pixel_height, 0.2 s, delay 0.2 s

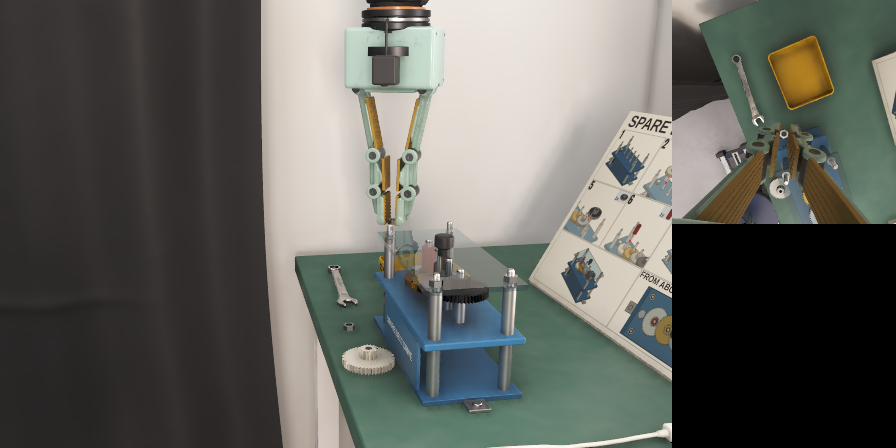R 78 224 952, 0 100 0, 95 0 -31, 12. Base. Camera 370, 0 25 97, 100 0 0

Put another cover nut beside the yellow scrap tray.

R381260064501576500488 B500500500
